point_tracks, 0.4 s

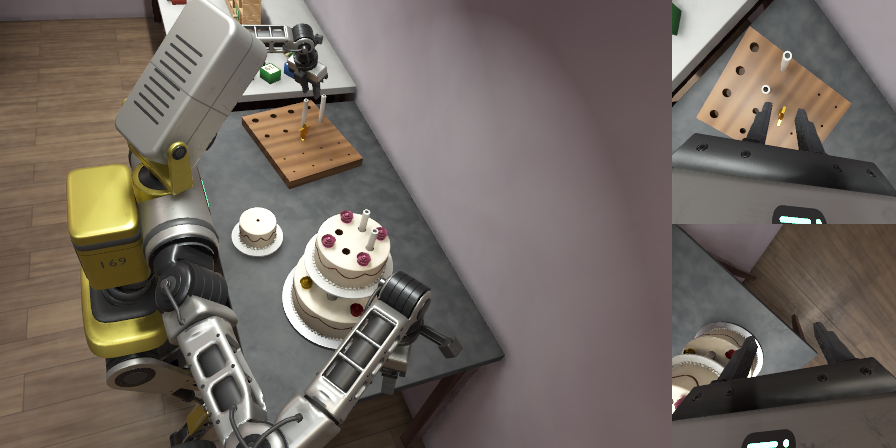R 100 249 866, 0 68 73, -25 71 -66, 80. L -76 -405 1500, 6 43 90, 80 52 -30, 33. Base. Camera 1062, 14 -65 -74
0: (398.1, 328.0, 0.779)
1: (396.4, 339.4, 0.899)
2: (386.4, 390.0, 0.834)
10: (305.6, 62.0, 1.392)
11: (317.0, 94.4, 1.492)
12: (303.4, 86.7, 1.508)
base: (0.000, 0.000, 0.000)

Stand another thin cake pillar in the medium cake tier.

0: (398.0, 327.9, 0.779)
1: (396.2, 339.3, 0.899)
2: (386.2, 389.9, 0.834)
10: (301.4, 66.4, 1.449)
11: (312.8, 96.8, 1.550)
12: (299.5, 89.6, 1.565)
